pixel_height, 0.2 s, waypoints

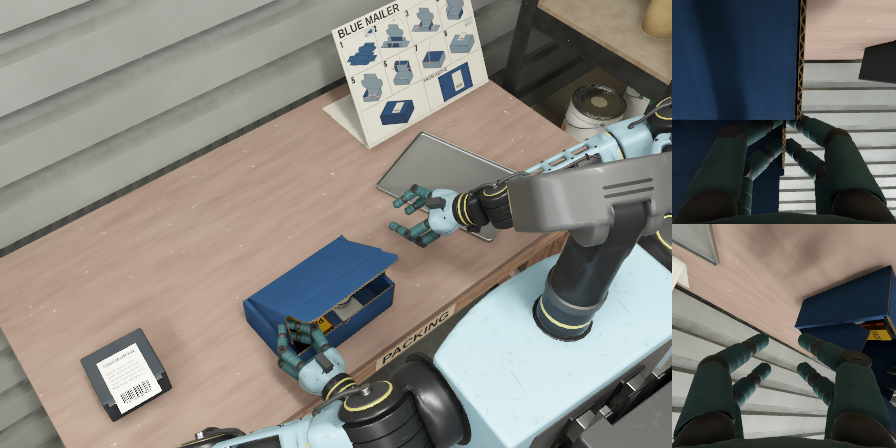R 133 1026 848, -72 60 35, -18 33 -93, 30, tips 19 -23 131, 19 23 131, -19 23 131, -19 -23 131. L -86 1080 623, -63 3 77, -77 -1 -63, 0, tips 19 7 130, 19 -6 130, -19 -6 131, -19 6 131. Base. Camera 1193, 0 78 63, 100 0 0

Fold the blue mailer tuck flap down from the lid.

R399214183498486480500t500499500i500500500m500500500r500500500 L287332112500500500500t500480488i500534474m500535472r500464473 B500500500
